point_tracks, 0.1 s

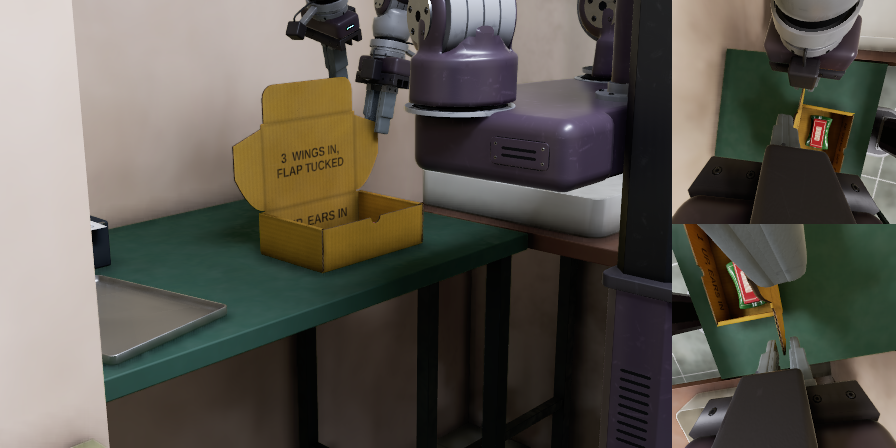R 72 -177 1689, -16 98 8, -69 -17 71, 19. L 4 -257 1620, 13 76 63, 68 40 -62, 0. Base. Camera 443, -1 -97 -26
0: (385.9, 58.6, 1.679)
1: (382.9, 126.1, 1.675)
2: (367.4, 124.0, 1.703)
10: (327.9, 11.6, 1.544)
11: (341.3, 76.1, 1.614)
12: (333.4, 72.7, 1.626)
base: (0.000, 0.000, 0.000)

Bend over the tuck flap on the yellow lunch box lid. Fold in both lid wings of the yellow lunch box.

0: (386.5, 58.5, 1.678)
1: (382.2, 125.8, 1.676)
2: (368.4, 123.9, 1.700)
10: (330.6, 14.1, 1.541)
11: (343.9, 78.6, 1.611)
12: (336.0, 75.1, 1.623)
